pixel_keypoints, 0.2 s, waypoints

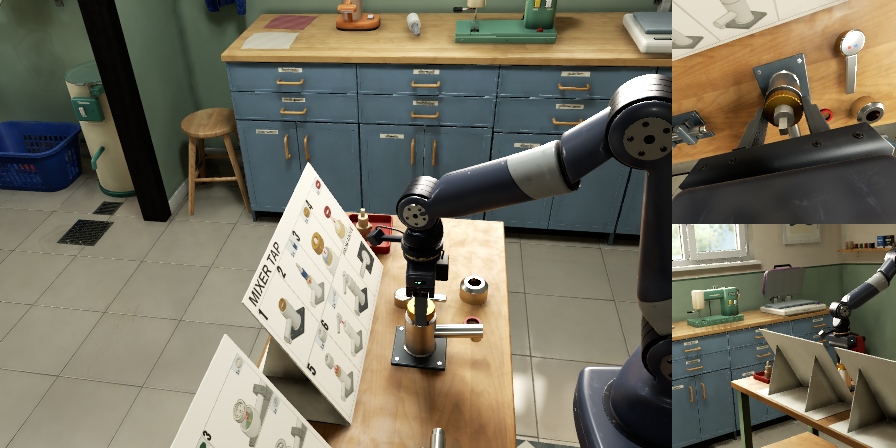R 154 151 1060, 8 82 56, 17 -57 81, 49. Camera 1649, -6 -82 -58

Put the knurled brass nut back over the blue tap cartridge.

R583544499582639504584605496
